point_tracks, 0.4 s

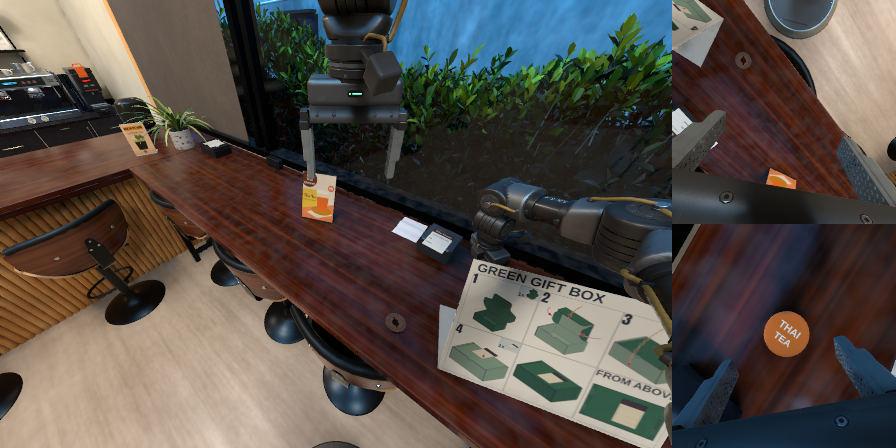R 487 140 726, 34 69 64, 13 64 -76, 95. L 23 -86 348, 0 77 64, -100 0 0, 110. Base. Head 0 40. Camera 655, 0 -77 -64
0: (489.0, 242.5, 0.650)
1: (474.6, 253.0, 0.770)
2: (497.3, 280.8, 0.683)
10: (353.8, 76.0, 0.271)
11: (307.7, 167.8, 0.348)
12: (391.4, 167.9, 0.348)
base: (0.000, 0.000, 0.000)
head: (0.000, 0.699)

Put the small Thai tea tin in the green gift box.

0: (487.7, 254.9, 0.683)
1: (474.0, 263.0, 0.803)
2: (495.7, 290.8, 0.716)
10: (354.3, 76.5, 0.271)
11: (308.2, 168.0, 0.348)
12: (391.8, 168.1, 0.348)
